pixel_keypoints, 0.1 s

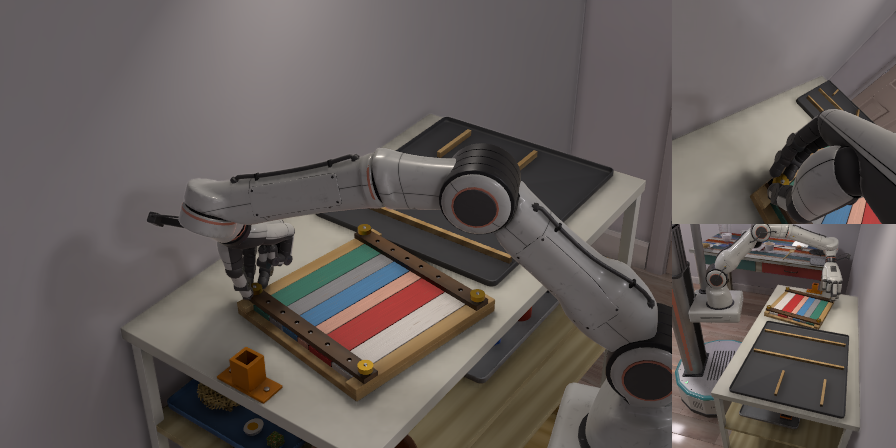R -149 106 1789, 5 81 58, 36 -56 75, 10, tips 23 51 176, 34 79 176, 10 87 178, -15 60 80, -31 59 73. Base. Camera 1132, -4 -83 -55

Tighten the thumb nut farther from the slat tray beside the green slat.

R408506500413593503419583498t502536484i497487495m498479491r500500500l501500500 B500500500
